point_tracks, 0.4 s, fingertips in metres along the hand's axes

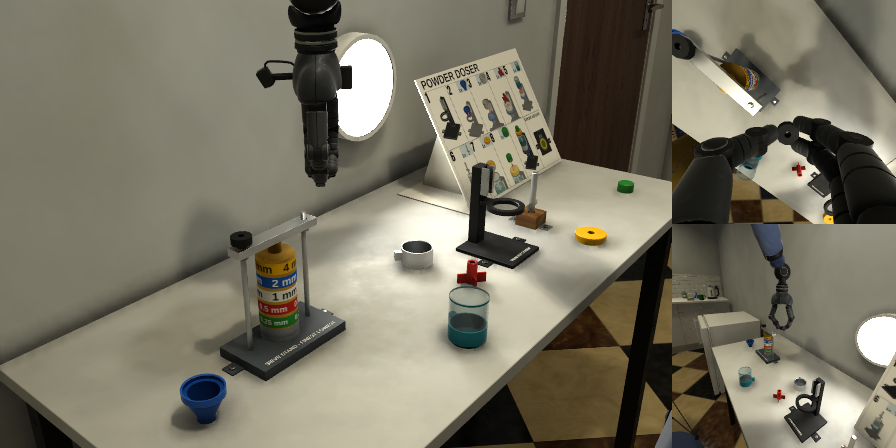R -23 -84 1081, 3 91 42, 2 -42 91, 16, tips 0 -18 175, 15 21 177, -15 20 177. Base. Camera 604, -2 -91 -41
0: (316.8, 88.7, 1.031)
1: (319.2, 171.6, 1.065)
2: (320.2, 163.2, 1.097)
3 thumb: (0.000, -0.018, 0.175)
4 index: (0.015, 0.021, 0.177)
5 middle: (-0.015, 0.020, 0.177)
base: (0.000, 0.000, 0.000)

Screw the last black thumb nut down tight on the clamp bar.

0: (306.7, 98.0, 0.980)
1: (311.7, 183.0, 1.020)
2: (308.6, 177.8, 1.039)
3 thumb: (0.000, 0.001, 0.167)
4 index: (0.015, 0.004, 0.171)
5 middle: (-0.015, 0.004, 0.171)
